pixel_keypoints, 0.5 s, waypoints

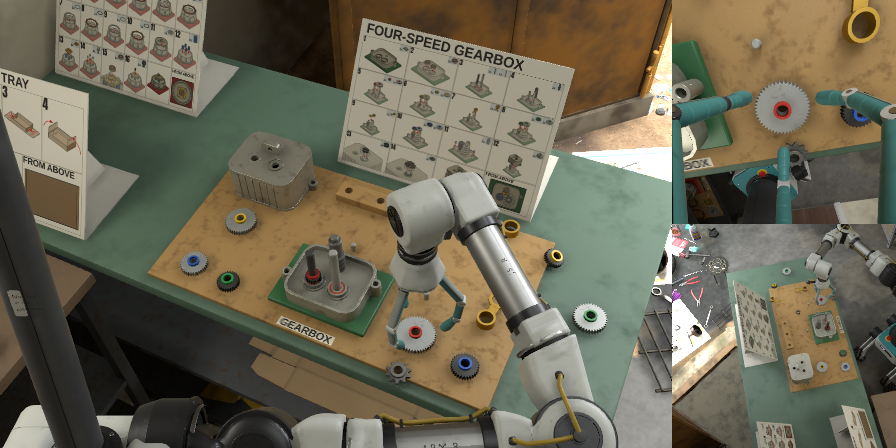R 137 169 1289, 8 64 77, 38 69 -61, 79, tips 0 -46 199, 40 23 199, -40 23 199. Base. Camera 1157, -7 -64 -77

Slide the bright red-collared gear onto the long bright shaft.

R578602520566630517590693520t500501500i500500500m500500500 B500500500
